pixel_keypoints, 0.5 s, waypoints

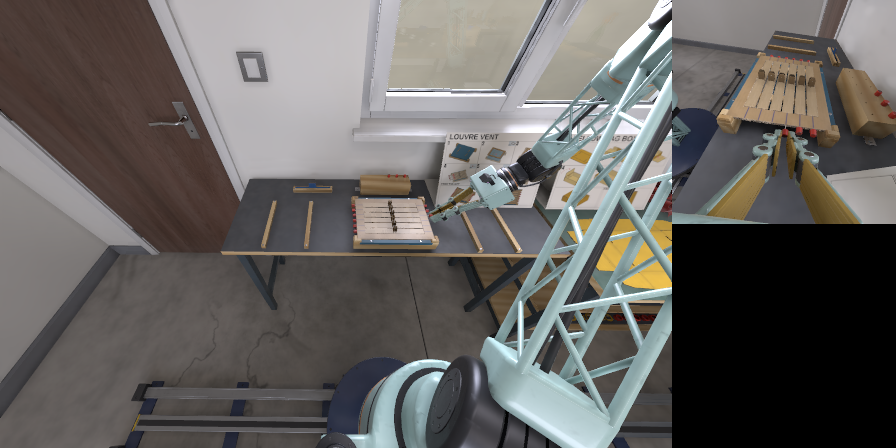R 398 -35 890, -71 45 54, 0 -77 64, 11. Base. Head 0 50. Camera 707, 0 -64 -77

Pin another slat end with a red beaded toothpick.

R627462500598488505596483496 B500500500
